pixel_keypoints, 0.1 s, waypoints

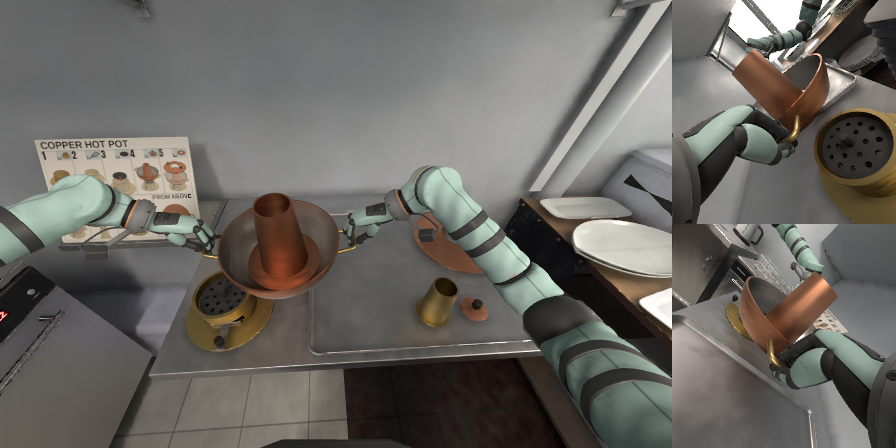R 41 42 537, -25 70 67, -96 -24 -11, 0, tips 14 39 102, 21 43 105, 5 39 104. L -280 56 518, 25 67 70, -94 34 1, 0, tips 13 -40 102, 20 -43 105, 5 -39 103. Base. Head 0 37. Camera 1406, 0 -74 -67

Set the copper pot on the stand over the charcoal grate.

R508472446497537454488534453t505529481i494482490m498486490 L285490434332553445341548445t504473483i494517491m499513491 B500500500 E496503
